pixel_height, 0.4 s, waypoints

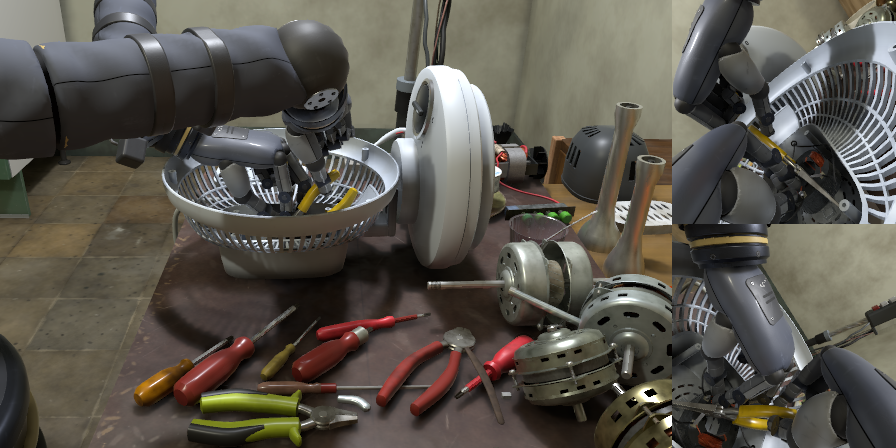R -10 294 696, 25 94 25, -21 -20 96, 1, tips 15 35 125, 17 57 126, 6 45 63, -10 43 56, -22 42 51. L -55 346 697, 39 92 6, -92 39 -1, 0, tips 14 -40 122, 23 -48 125, 6 -57 125, -10 -41 60, -22 -40 54. Camera 396, 1 45 89, 100 -2 0

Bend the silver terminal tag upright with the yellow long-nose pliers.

R322177103501501498499t502516495i502483494m500500500r500499500l501500501 L283227036500500502500t502498500i500502499m500506499r500500500l500500500
